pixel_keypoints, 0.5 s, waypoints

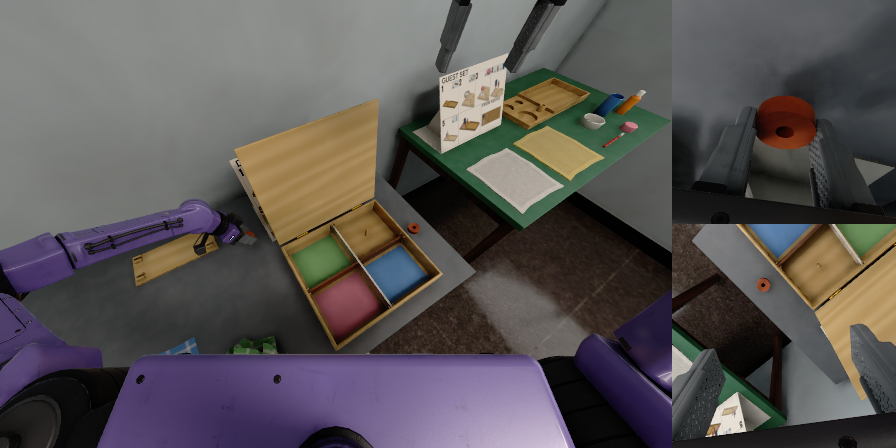R 210 -240 327, 0 54 84, -100 0 0, 94. L -301 40 764, 29 29 91, -66 -63 41, 41. Base. Head 0 57. Camera 711, 0 -54 -84

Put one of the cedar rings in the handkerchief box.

R706098498680254499603254499 L392512350414517374425532382 B500500500 E500500
